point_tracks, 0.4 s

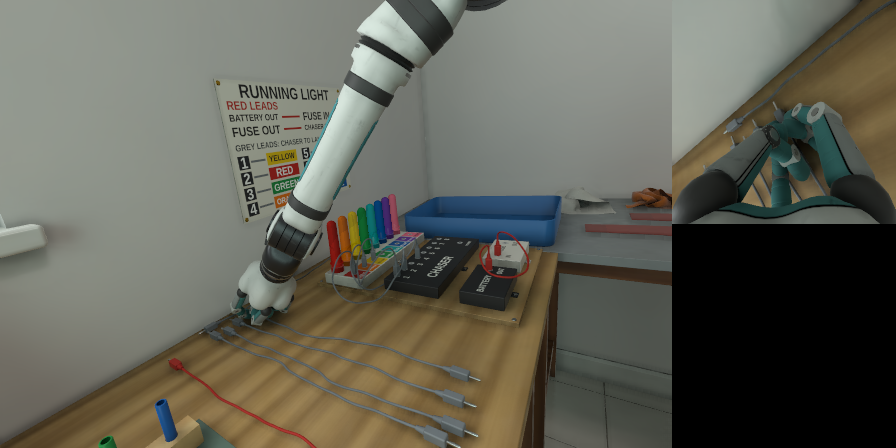R -166 180 653, -41 66 63, 64 70 -32, 21, tips 0 29 97, 11 -2 142, 11 -7 121, 3 -13 114, -11 -1 142. Base. Camera 319, -13 -96 -24
0: (270.2, 278.3, 0.578)
1: (248.3, 303.0, 0.659)
2: (259.4, 318.7, 0.646)
3: (0.000, 0.029, 0.097)
4: (0.011, -0.002, 0.142)
5: (0.011, -0.007, 0.121)
6: (0.003, -0.013, 0.114)
7: (-0.011, -0.001, 0.142)
base: (0.000, 0.000, 0.000)

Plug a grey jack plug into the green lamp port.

0: (277.2, 248.9, 0.566)
1: (255.2, 277.4, 0.650)
2: (266.2, 293.4, 0.636)
3: (0.000, 0.028, 0.100)
4: (-0.002, -0.001, 0.135)
5: (0.006, -0.009, 0.116)
6: (0.010, -0.015, 0.102)
7: (0.001, 0.000, 0.135)
